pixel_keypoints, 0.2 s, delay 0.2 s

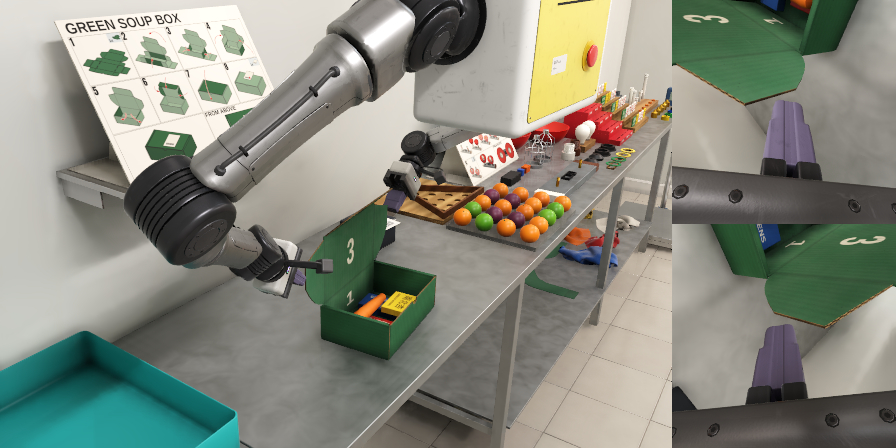R 138 -45 1562, -43 84 -33, -37 -49 -79, 0. L -80 104 1215, 34 32 88, -28 93 -23, 0. Base. Camera 763, 0 -92 -39

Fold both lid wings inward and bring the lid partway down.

R570417490552480490549473490 L438548514463580513466566513 B500500500
